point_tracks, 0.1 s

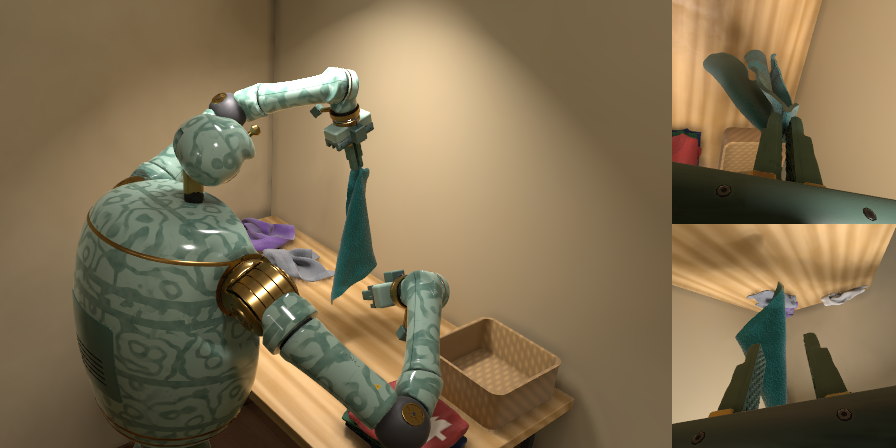R 88 151 1557, -40 10 91, -90 13 -41, 36. L 48 -145 1702, 20 77 61, 74 -52 42, 6. Base. Camera 1041, 6 -91 -42
0: (402.1, 291.3, 1.448)
1: (386.5, 289.9, 1.569)
2: (363.9, 294.4, 1.546)
10: (345.7, 119.4, 1.629)
11: (359.1, 159.9, 1.707)
12: (351.3, 165.1, 1.696)
base: (0.000, 0.000, 0.000)

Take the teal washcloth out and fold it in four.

10: (345.7, 119.4, 1.629)
11: (359.3, 159.7, 1.707)
12: (351.1, 165.2, 1.696)
